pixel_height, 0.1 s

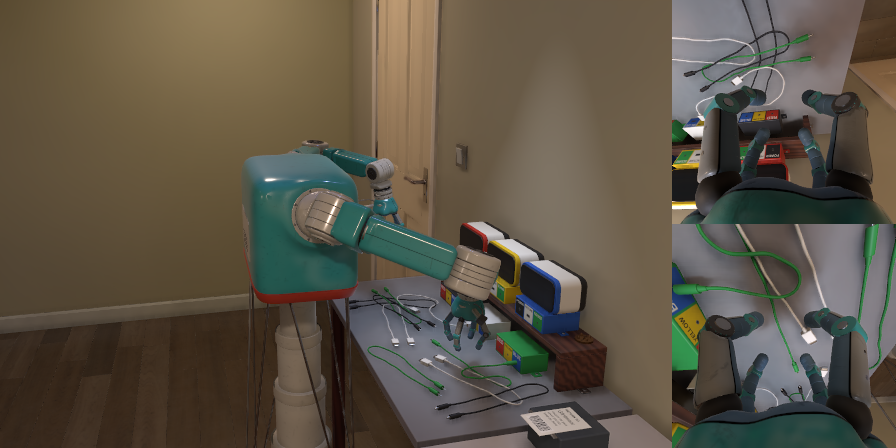R 323 741 1512, -4 100 7, -82 -7 57, 61, tips 0 -37 123, 37 0 123, 0 38 124, -37 0 123. L 165 599 1993, 15 99 2, -77 10 63, 55, tips 0 34 123, 34 0 123, 0 -34 123, -34 0 123. Base. Camera 816, 0 27 96, 100 1 0

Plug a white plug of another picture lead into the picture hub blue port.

R457339073502467501499t500500500i501500500m500500500r500500500 L388234217500500500499t500500500i501500500m500499500r500500500 B500500500
